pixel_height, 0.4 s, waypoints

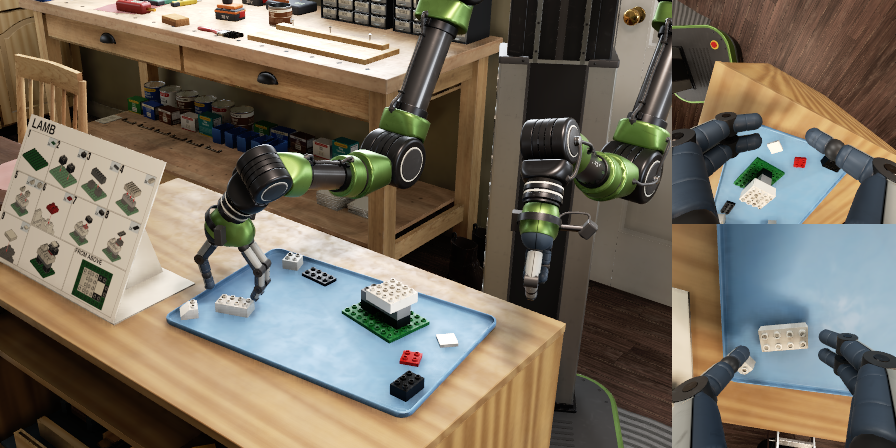R -188 770 1353, 0 100 0, 94 0 -33, 76, tips 0 -48 146, 12 46 146, -12 46 147. L 307 693 1197, 0 100 0, -30 0 -95, 42, tips 0 30 130, 12 -29 131, -12 -29 131. Base. Camera 827, 0 43 90, 100 1 0

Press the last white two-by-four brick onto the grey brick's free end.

R234298028500500500491t500504500i500495500m500495500 L532289134t500500500i500500500m500500500 B500500500
